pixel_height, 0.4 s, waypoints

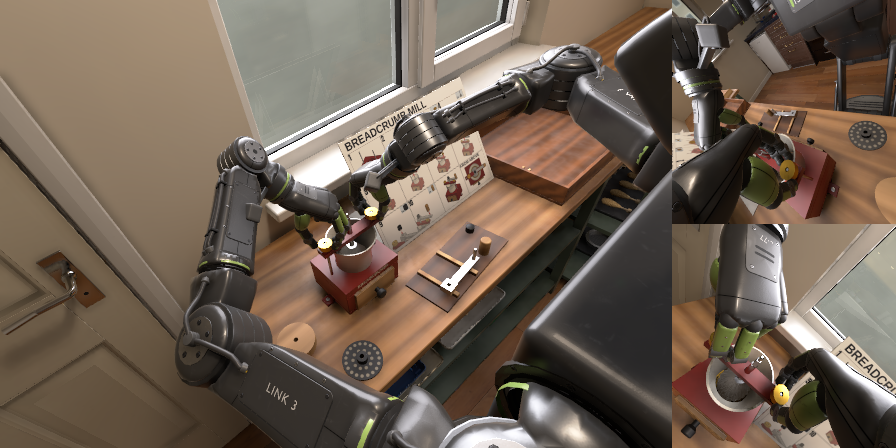R 6 504 558, 0 100 0, -74 0 67, 25, tips 14 25 124, 24 65 125, 6 65 125, -10 43 56, -22 41 51. L -91 503 480, -1 100 0, -100 -1 -5, 25, tips 15 -26 124, 24 -66 125, 7 -66 126, -9 -43 56, -22 -41 51. Base. Camera 682, -9 69 72, 99 13 0

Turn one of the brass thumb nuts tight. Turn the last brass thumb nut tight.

R371210177500419500508t500497500i500505500m500505500r500498504l500499504 L323242178500418500509t500504500i499494500m500495499r499502507l501502505 B500500500
